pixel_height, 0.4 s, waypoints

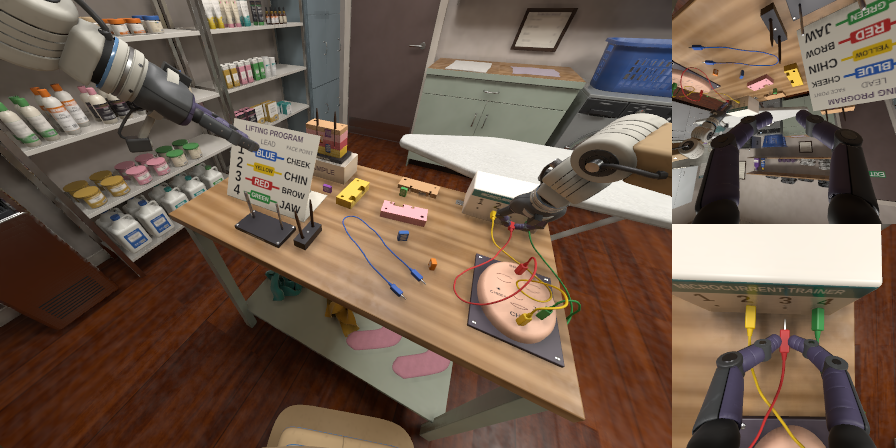R 462 413 434, 24 87 43, 88 0 -48, 6, tips 0 -11 146, 0 12 146. L -156 167 386, 56 70 45, -63 0 78, 27, tips 0 22 146, 0 -21 147. Base. Camera 460, 0 69 73, 100 0 0

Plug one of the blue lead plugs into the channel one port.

R511220045501499500494t500514494i500479490 L244139292500500500501i500499500 B500500500
